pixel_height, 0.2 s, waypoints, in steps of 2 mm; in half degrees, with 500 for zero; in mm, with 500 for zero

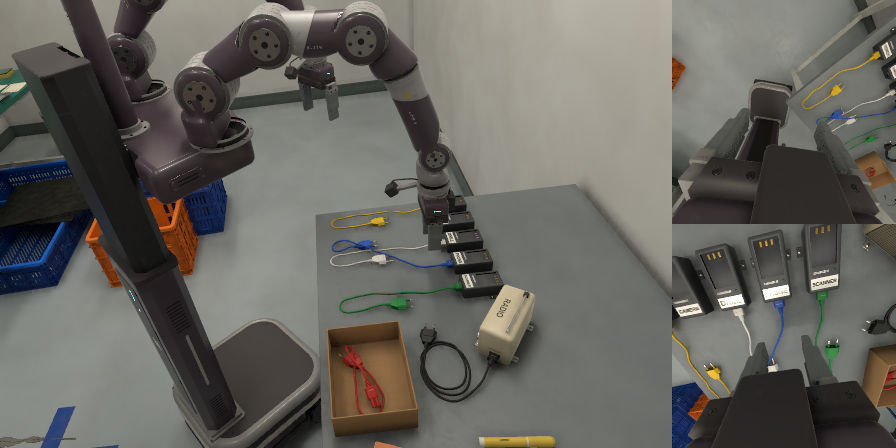R 142 717 859, -1 100 0, 5 0 -100, 49. L -100 534 1205, 0 100 0, 67 0 -74, 94. Camera 1605, -7 61 79, 99 11 0

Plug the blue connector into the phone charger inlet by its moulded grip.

done
